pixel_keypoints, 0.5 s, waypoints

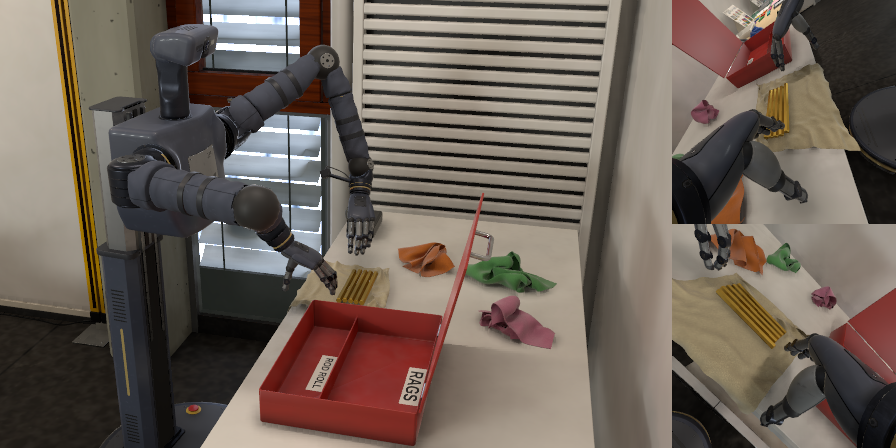R -68 158 1975, 1 92 40, 100 -1 -1, 96, tips 15 -12 123, 21 105 124, 4 106 125, -13 107 121, -28 104 102. L 42 51 2219, -11 93 34, -8 -35 93, 96, tips 15 12 123, 21 -101 126, 4 -106 125, -12 -107 122, -27 -102 104. Base. Camera 1747, 0 -93 -38

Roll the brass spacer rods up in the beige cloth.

R477537499452603494498602502t500500501i500500500m500500500r500500500l500500500 L528478499528522502521549504t500500500i500496498r500500500l500498499 B500500500
